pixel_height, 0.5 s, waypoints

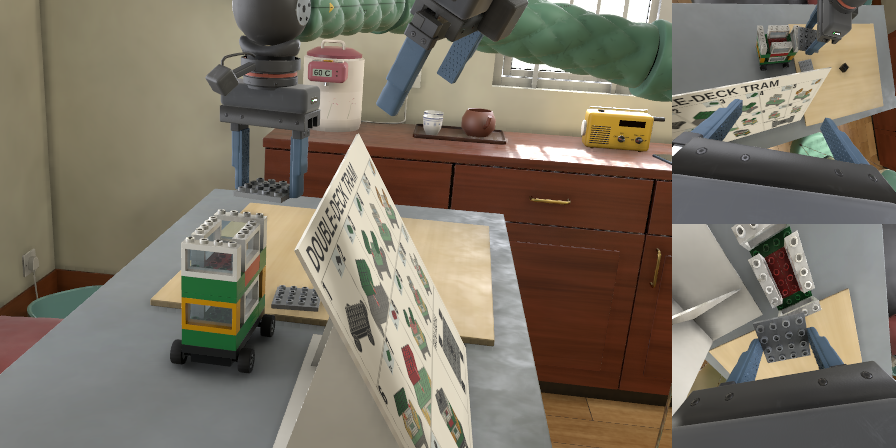R -69 246 937, 1 100 1, -93 1 37, 63. L 87 92 749, -32 87 38, 54 -16 83, 110. Base. Camera 440, 2 30 95, 100 -5 0

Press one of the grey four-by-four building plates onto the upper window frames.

R220204190500477501487 L423081348 B500500500
